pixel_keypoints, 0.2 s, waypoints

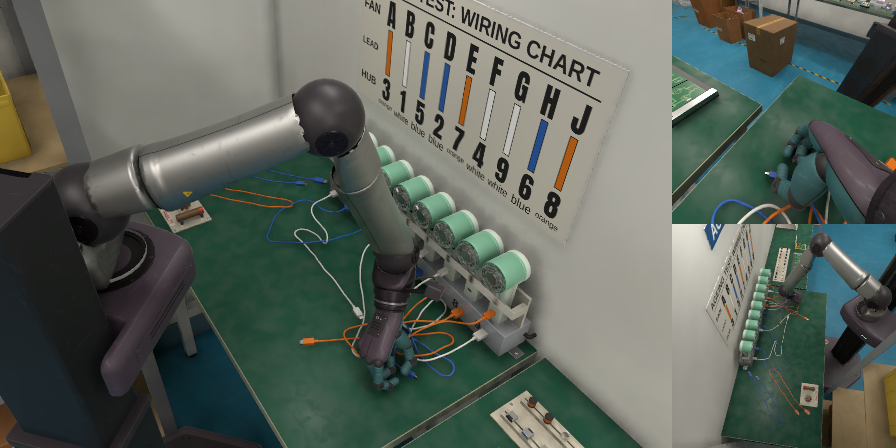R 118 282 1044, 40 80 44, -71 58 -41, 3, tips 19 34 106, 18 60 107, 6 44 75, -10 40 66, -22 39 59. Base. Camera 901, 1 -75 -66

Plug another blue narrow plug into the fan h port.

R540659502569722503558738501t498494504i500500500m500500500r500500501l501500501
